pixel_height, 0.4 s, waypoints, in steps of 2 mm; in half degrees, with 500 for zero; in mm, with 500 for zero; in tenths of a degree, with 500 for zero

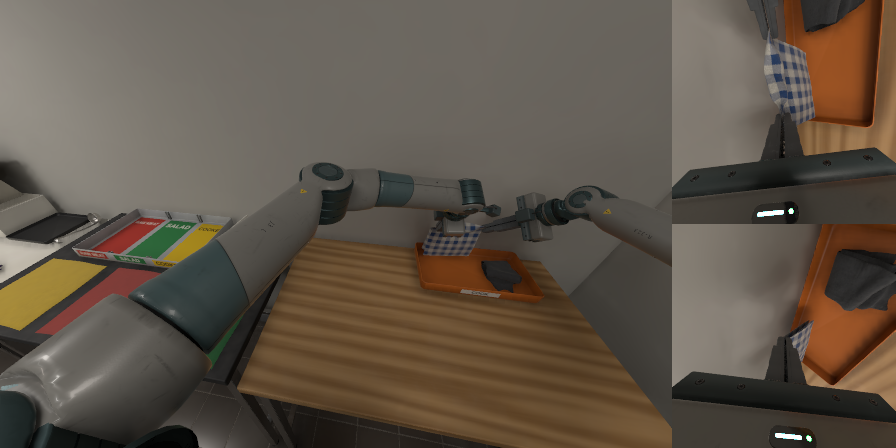R 506 457 600, -31 73 61, -7 62 -78, 2. L 357 461 615, 21 78 59, -7 61 -79, 3. Base. Camera 1470, 0 59 81, 100 0 0

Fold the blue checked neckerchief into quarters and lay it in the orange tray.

R485224506508512498498 L438221504509510500498 B500500500
